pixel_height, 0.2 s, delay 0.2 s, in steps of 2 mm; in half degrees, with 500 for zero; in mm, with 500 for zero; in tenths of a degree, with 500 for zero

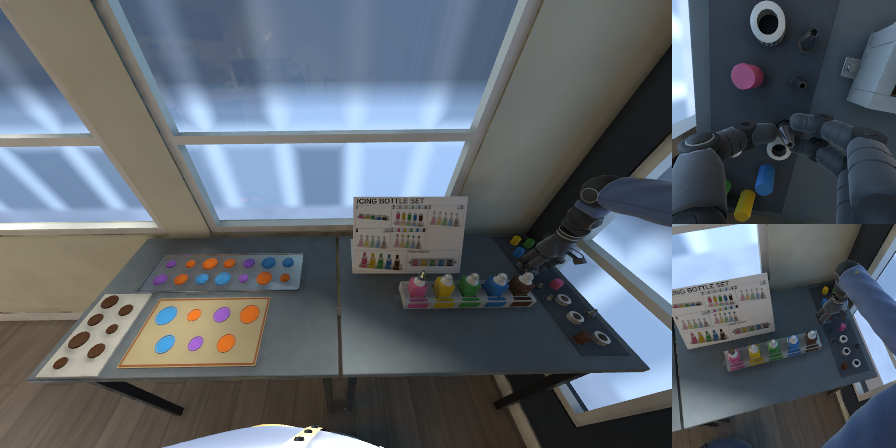R 752 704 524, 0 100 0, -99 0 -14, 12, tips 0 -19 158, 15 16 159, -15 15 160. Base. Camera 1527, 0 66 75, 100 1 0

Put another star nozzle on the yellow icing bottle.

R516262431499492500497t500502500i500499500m500498500 B500500500
